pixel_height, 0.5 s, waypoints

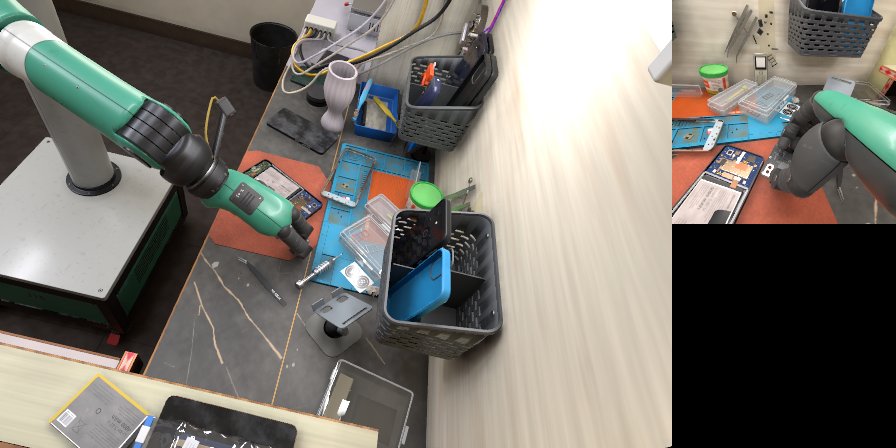R 11 590 434, 33 90 30, 78 -8 -62, 38, tips 23 29 153, 30 81 153, 6 94 155. Camera 617, 13 78 61, 99 -17 0

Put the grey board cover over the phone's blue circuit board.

R288215055500526501485t499510498i500500500m500493498
